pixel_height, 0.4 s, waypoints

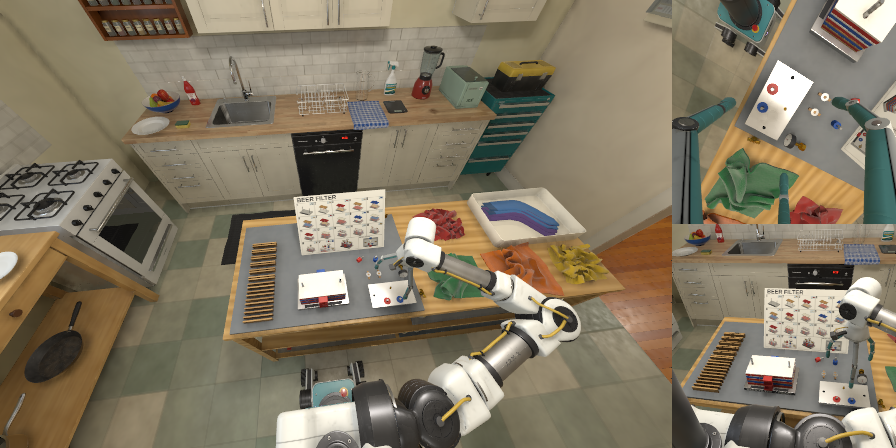R 242 826 375, 0 100 1, -12 -1 99, 163, tips 0 -87 199, 76 44 200, -76 44 200. Base. Camera 1001, 0 80 61, 100 1 0

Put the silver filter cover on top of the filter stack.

R391286057500500500499t500502500i499499500m501500500 B500500500
